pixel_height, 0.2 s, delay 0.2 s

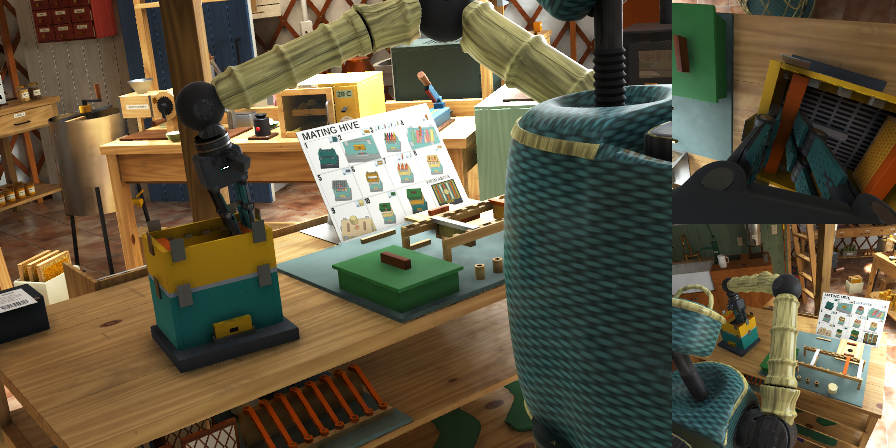R -225 445 1591, 17 98 8, -89 18 -43, 18. Base. Camera 654, -3 28 96, 99 10 0

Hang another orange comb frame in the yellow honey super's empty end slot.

R237214227500500500514 B500500500
